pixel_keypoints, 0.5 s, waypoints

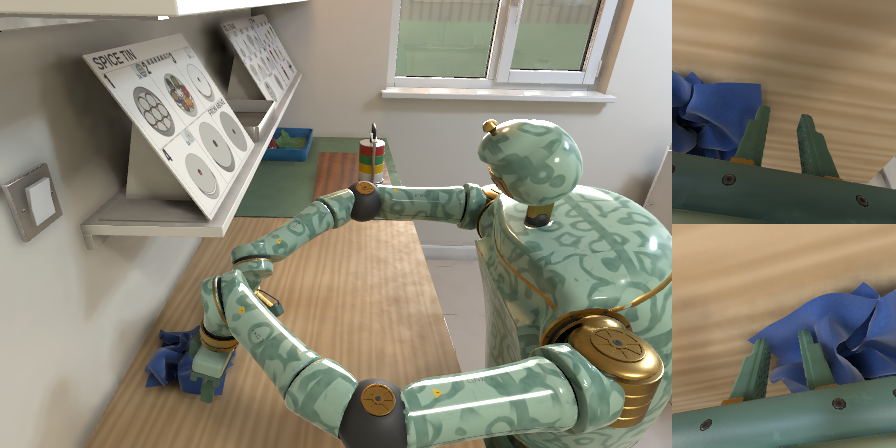R -249 243 935, -40 80 45, -4 47 -88, 29. L -222 290 760, -26 84 47, -13 46 -88, 29. Base. Camera 676, 2 -88 -47

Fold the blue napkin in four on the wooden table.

R403606502389655499383676505 L384669500 B500500500
